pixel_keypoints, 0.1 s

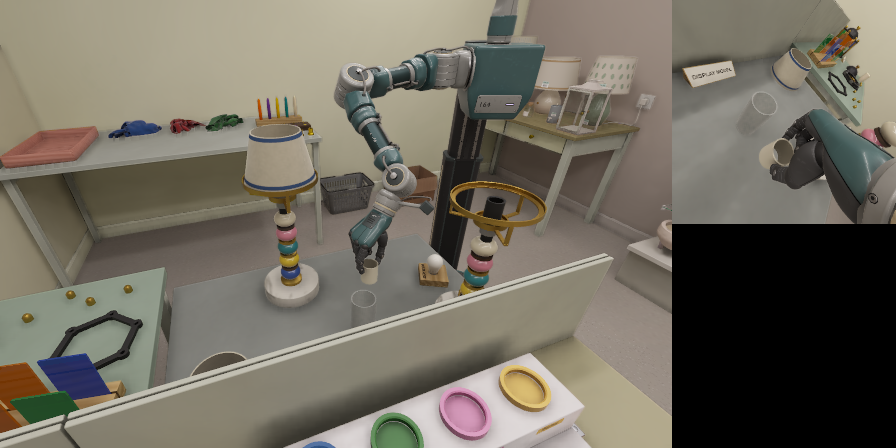R 85 104 826, 2 86 51, -78 33 -53, 23, tips 15 20 124, 15 73 125, 7 44 65, -9 41 57, -21 40 52. Base. Camera 659, -1 -86 -52

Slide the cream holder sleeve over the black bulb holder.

R538463448540527448532533456t501510498i501491498m500500499r499501499l500500500 B500500500
